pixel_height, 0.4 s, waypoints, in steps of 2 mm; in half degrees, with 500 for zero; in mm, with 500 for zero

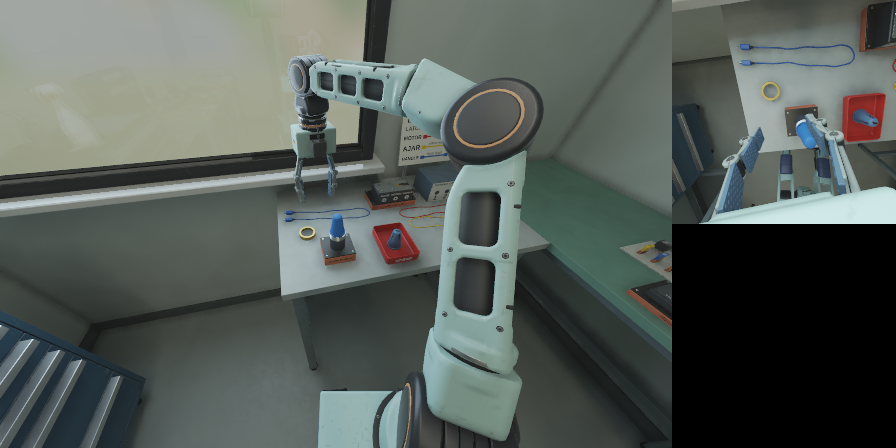R -55 365 530, -1 100 -1, 93 1 36, 74. Camera 1438, 0 68 74, 100 0 0

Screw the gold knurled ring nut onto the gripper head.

R302200507500500500500
